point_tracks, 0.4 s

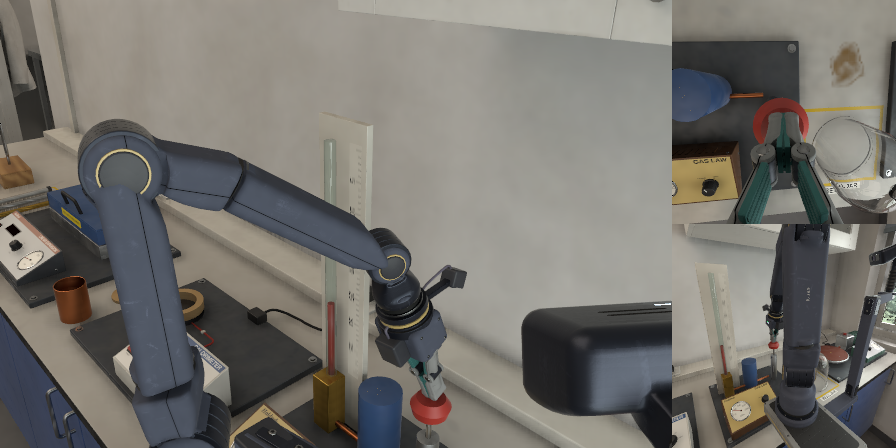R 128 215 811, 33 79 52, 67 19 -71, 0. Camera 1632, 0 -91 -42
0: (407.5, 321.4, 0.748)
1: (425.6, 381.8, 0.818)
2: (437.4, 387.5, 0.803)

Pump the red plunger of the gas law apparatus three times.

0: (405.9, 350.0, 0.766)
1: (423.0, 407.0, 0.836)
2: (434.5, 413.1, 0.822)
